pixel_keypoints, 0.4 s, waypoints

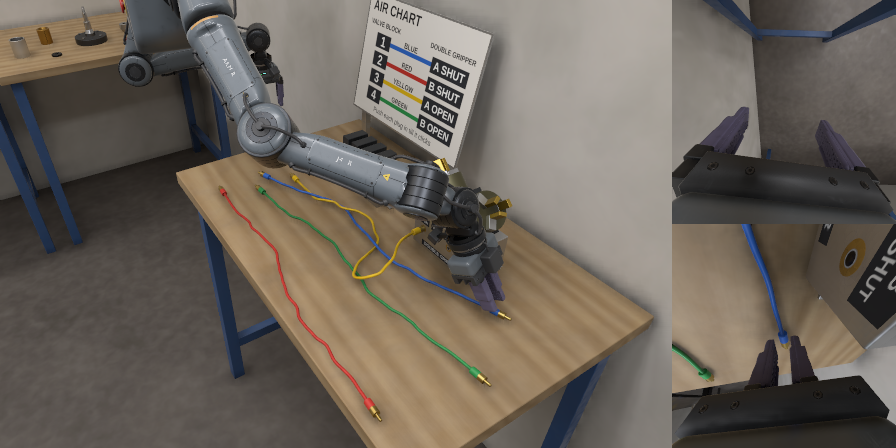R 292 141 984, 44 82 38, 64 -58 51, 21. L -226 -381 1668, 1 80 61, -92 24 -30, 94. Base. Camera 747, -1 -80 -61

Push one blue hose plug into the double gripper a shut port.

R635547509652633508662612508 L425265500 B500500500
